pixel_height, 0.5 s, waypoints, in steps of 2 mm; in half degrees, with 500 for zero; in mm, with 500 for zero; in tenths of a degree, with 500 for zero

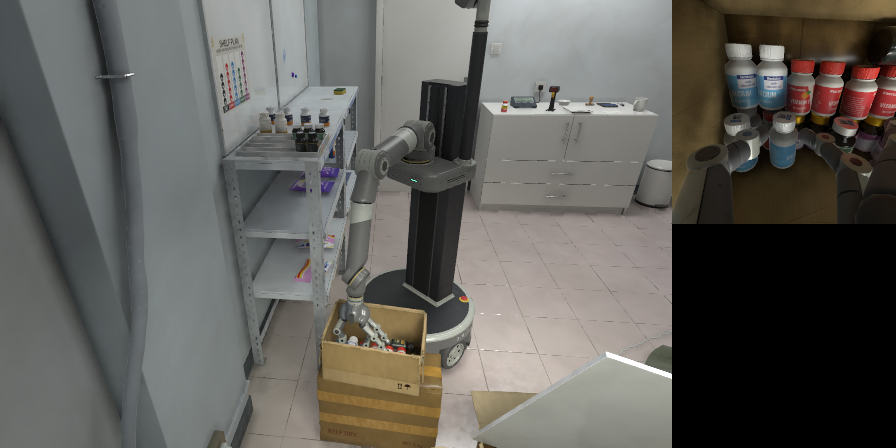R 39 1099 1158, -4 99 -17, 97 -1 -25, 40, tips 0 -33 176, 30 125 157, 0 31 178, -30 124 157. Base. Camera 1577, -1 46 89, 100 3 0

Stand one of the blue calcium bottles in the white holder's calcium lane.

R353349224500500500499t500500500i500500500m500500500r500499500 B500500500
